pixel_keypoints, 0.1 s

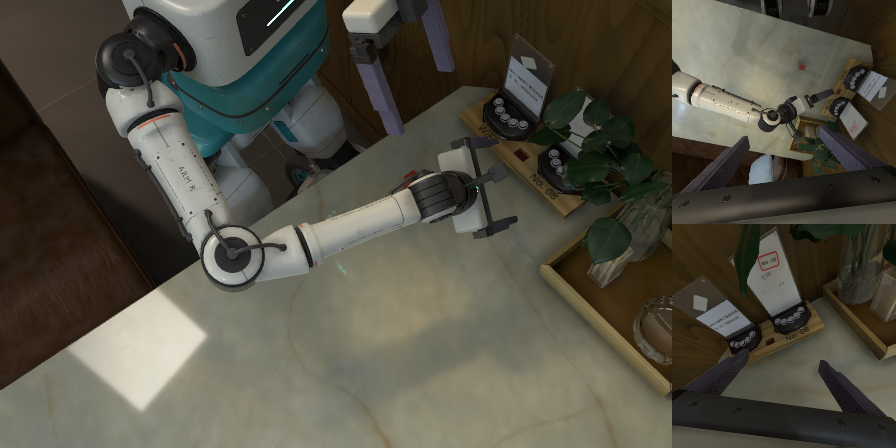R 284 -73 1319, 56 -14 82, 24 97 0, 128. L 114 -177 1028, 34 69 63, 55 -70 46, 128. Base. Camera 1216, -6 -47 -88

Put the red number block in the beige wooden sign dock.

R627425494649369502648495501 L557190500 B500500500
